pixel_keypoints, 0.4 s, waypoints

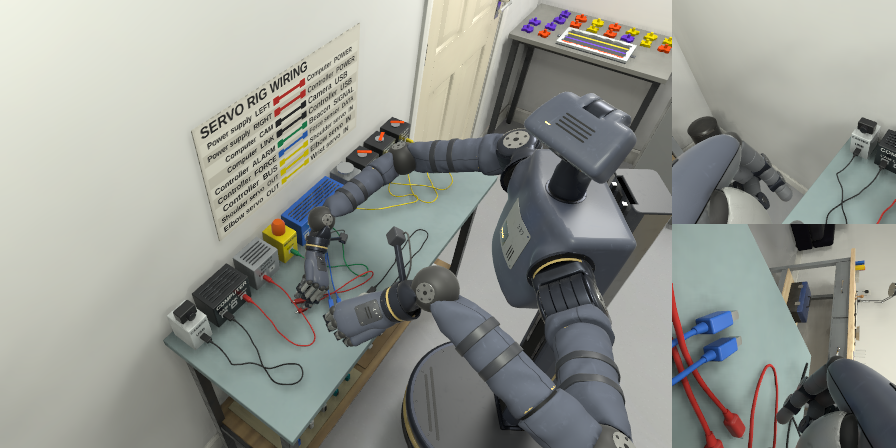R -91 204 1340, -58 75 32, 49 64 -60, 12, tips 15 27 125, 15 65 125, 6 43 75, -10 40 66, -21 39 60. L 11 171 923, -21 30 93, 92 -26 29, 9, tips 16 -30 124, 15 -64 125, 6 -43 74, -10 -40 66, -22 -39 59. Base. Camera 1172, 0 -68 -73

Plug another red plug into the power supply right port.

R493577525466616524472632521t500500500i500500500m500500500r500500500l500500500 Lt500500500i500500500m500500500r500500500l500500500 B500500500
